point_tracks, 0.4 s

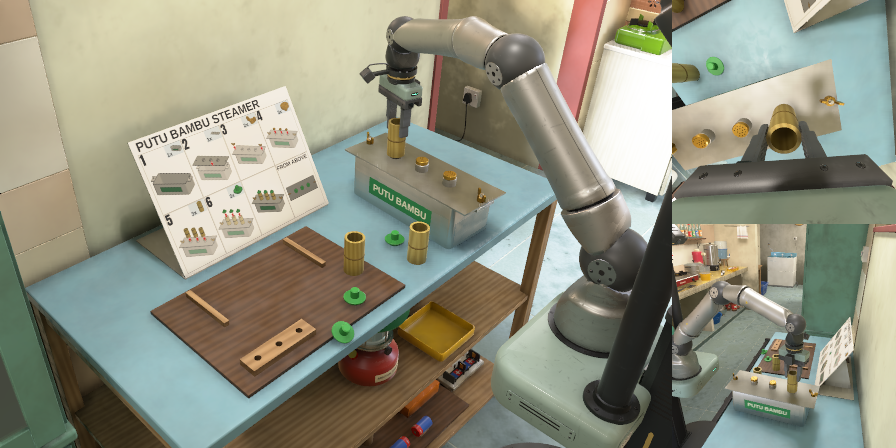R 145 -227 1582, -1 82 57, -49 -50 71, 42. Camera 896, 2 -82 -57
0: (399.9, 78.7, 1.514)
1: (403.8, 132.0, 1.559)
2: (389.3, 121.6, 1.604)

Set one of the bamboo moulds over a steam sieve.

0: (399.7, 82.3, 1.518)
1: (402.4, 134.6, 1.568)
2: (390.2, 125.7, 1.605)
